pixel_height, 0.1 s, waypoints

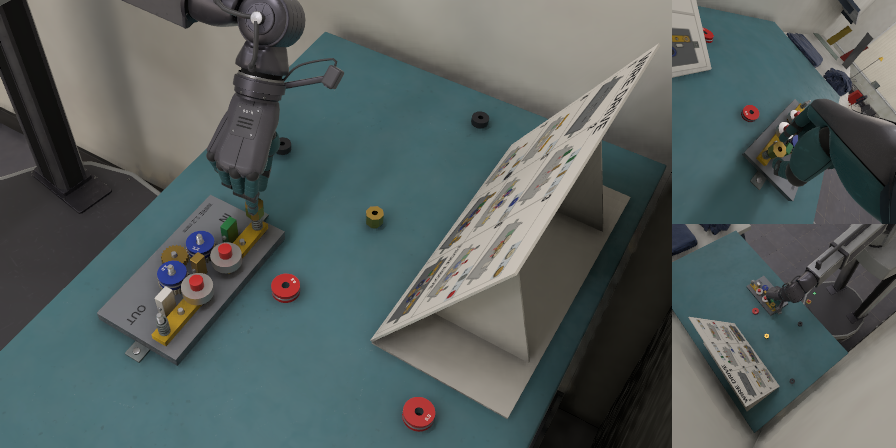R -98 801 706, 0 100 1, -35 1 -94, 8, tips 10 27 121, 16 68 123, 7 32 70, -7 29 65, -17 30 56. Base. Camera 890, 1 77 63, 100 -1 0

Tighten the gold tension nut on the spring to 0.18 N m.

R279177101500492500514t504492501i499510500m499502509r499500506l499500508 B499500500
